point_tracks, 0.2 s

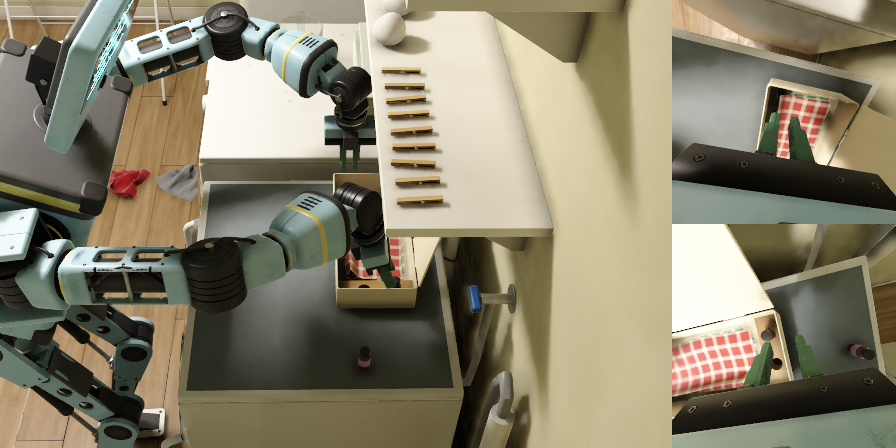R 106 99 1610, 32 65 69, 2 73 -69, 32. L 30 -135 1820, -1 69 73, 100 -1 2, 15. Base. Camera 1359, 2 -69 -73
0: (370.5, 234.6, 1.527)
1: (387.5, 263.1, 1.628)
2: (389.2, 283.4, 1.592)
10: (349.4, 120.7, 1.733)
11: (356.1, 162.5, 1.821)
12: (340.7, 162.6, 1.820)
base: (0.000, 0.000, 0.000)

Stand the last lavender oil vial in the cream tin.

0: (360.1, 254.1, 1.499)
1: (377.9, 281.3, 1.601)
2: (379.5, 303.3, 1.563)
10: (349.5, 120.8, 1.733)
11: (356.1, 162.5, 1.820)
12: (340.7, 162.6, 1.819)
